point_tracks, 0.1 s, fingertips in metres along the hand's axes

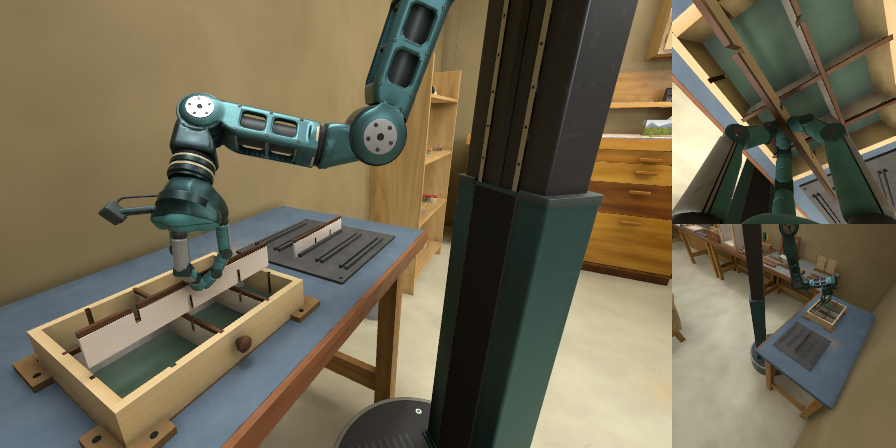R -210 87 473, -4 94 33, 1 -33 94, 1, tips 0 -6 150, 11 7 152, -6 3 151. Base. Camera 1174, -1 -94 -33
0: (189.8, 204.6, 0.433)
1: (195.9, 282.9, 0.463)
2: (201.7, 276.2, 0.483)
3 thumb: (0.000, -0.006, 0.150)
4 index: (0.011, 0.007, 0.152)
5 middle: (-0.006, 0.003, 0.151)
base: (0.000, 0.000, 0.000)

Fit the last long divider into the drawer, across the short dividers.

0: (190.1, 206.3, 0.431)
1: (192.4, 289.8, 0.448)
2: (206.2, 273.8, 0.494)
3 thumb: (0.000, 0.016, 0.135)
4 index: (-0.022, -0.013, 0.126)
5 middle: (0.023, -0.013, 0.126)
